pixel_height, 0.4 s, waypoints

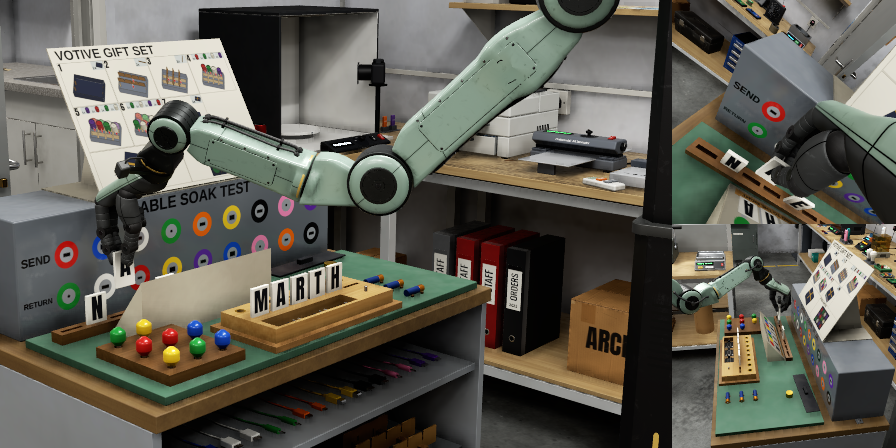R -361 485 1770, 0 100 0, -75 0 66, 1, tips 19 44 148, 30 64 150, 9 64 150, -13 50 71. Base. Camera 627, 0 24 97, 100 -1 0

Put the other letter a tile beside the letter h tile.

R163224189500500500499t501514496i499493497m499492497r500501497 B500500500
